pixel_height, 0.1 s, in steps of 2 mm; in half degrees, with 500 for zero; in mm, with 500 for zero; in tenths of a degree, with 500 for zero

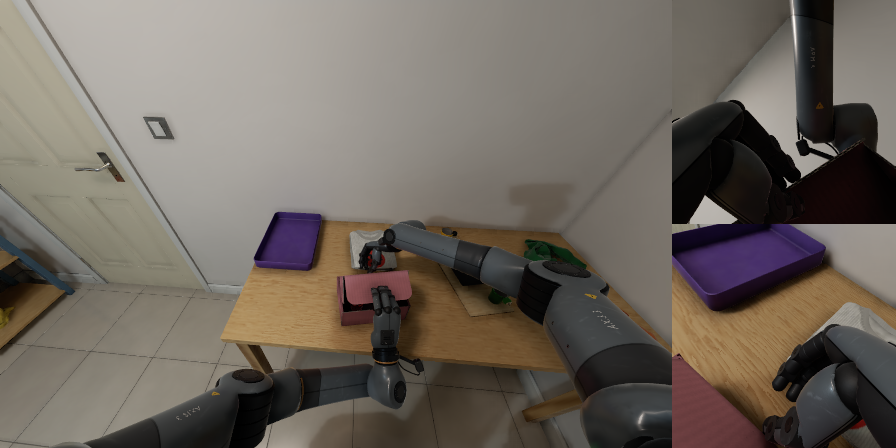R 112 645 512, -29 88 -37, -40 24 89, 25, tips 17 25 123, 25 67 124, 6 67 124, -13 40 66. L 134 549 352, -4 4 100, 0 100 -4, 9, tips 15 -24 124, 24 -49 125, 6 -50 124, -13 -49 121. Base. Camera 1486, 0 65 76, 100 0 0

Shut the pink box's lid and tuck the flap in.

R366267420500500500505t500494501r500500500 L383290468500500500509t498511500i500501500m500499500r500499500 B500500500
